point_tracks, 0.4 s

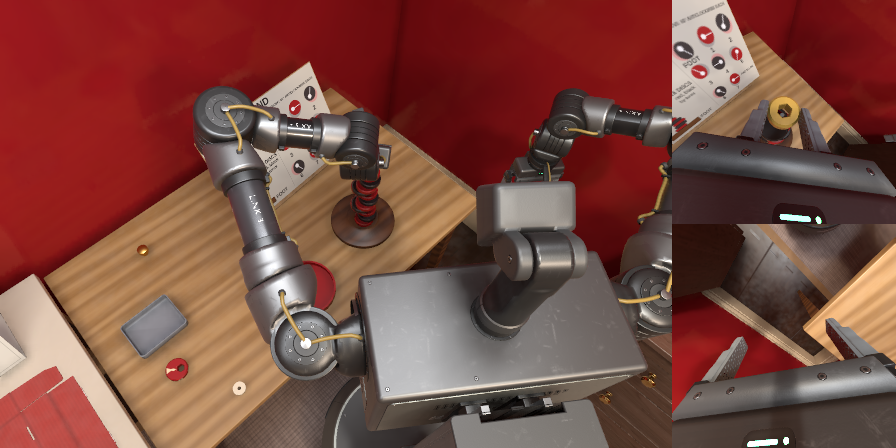R 494 -87 1240, 1 51 86, -99 10 -5, 110. L 76 -180 1116, 14 -29 95, 98 15 -10, 42. Base. Camera 1210, -1 -51 -86
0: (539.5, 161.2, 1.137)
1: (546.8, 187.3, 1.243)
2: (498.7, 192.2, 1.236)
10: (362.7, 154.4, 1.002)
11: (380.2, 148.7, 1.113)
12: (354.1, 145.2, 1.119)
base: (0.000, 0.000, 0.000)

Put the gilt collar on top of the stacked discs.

10: (362.5, 157.6, 1.012)
11: (377.8, 151.3, 1.123)
12: (356.1, 148.4, 1.128)
